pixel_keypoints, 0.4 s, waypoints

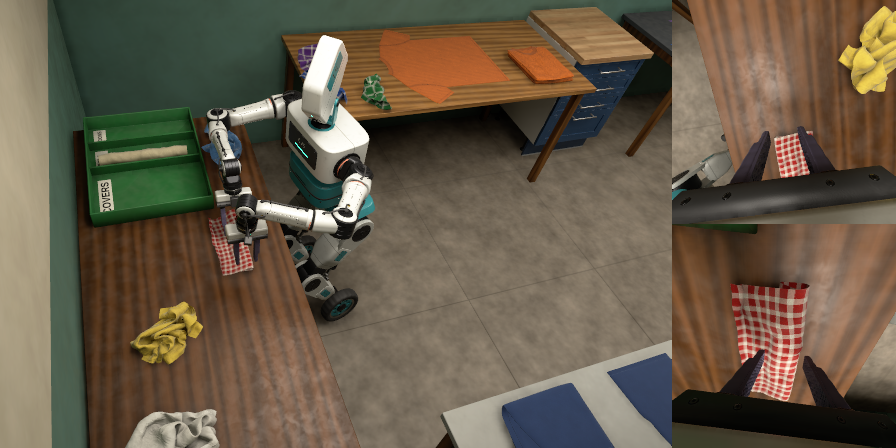R -376 24 2008, -1 87 49, 95 -14 28, 71. L -304 117 1799, -13 66 74, -94 15 -30, 50. Base. Camera 1606, 12 -66 -74

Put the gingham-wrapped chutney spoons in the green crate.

R399477508390522508413517508 L410516500 B500500500
